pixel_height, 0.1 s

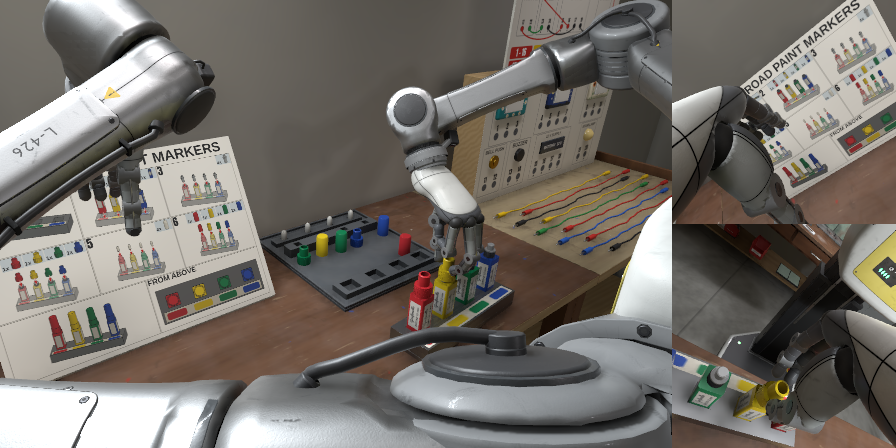R 191 395 688, -2 100 -1, 52 0 -85, 24, tips 15 30 134, 25 70 135, 7 71 135, -11 44 70. L -250 256 558, 0 100 0, 61 0 -79, 104, tips 9 10 133, 25 -112 135, 7 -113 135, -11 -113 131. Base. Camera 530, 1 44 90, 100 -3 0

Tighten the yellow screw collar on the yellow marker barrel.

R449259135501442498500t500500500i500500500m500500500r500500500 L122204274500500500500 B500500500
